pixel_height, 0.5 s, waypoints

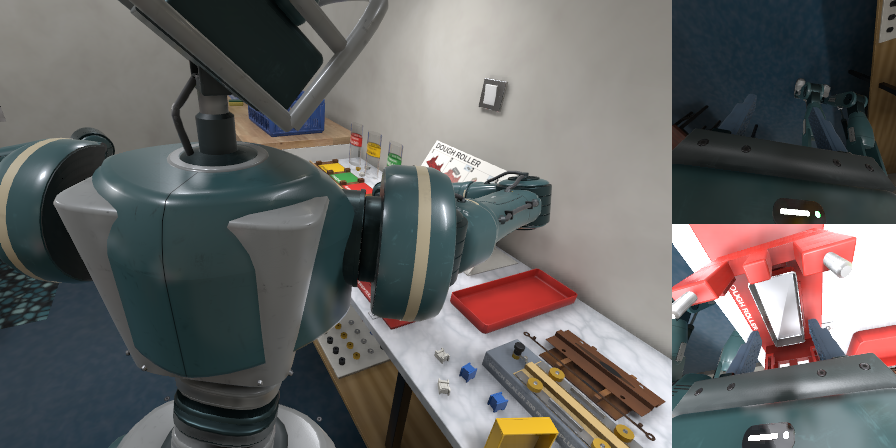R 160 537 735, 10 97 -23, 91 1 41, 66. L -439 418 649, 0 100 0, 99 0 -11, 74. Base. Camera 597, 2 48 88, 100 -4 0

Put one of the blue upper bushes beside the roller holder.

R395247144501500500500 L119242179500500500500 B500500500
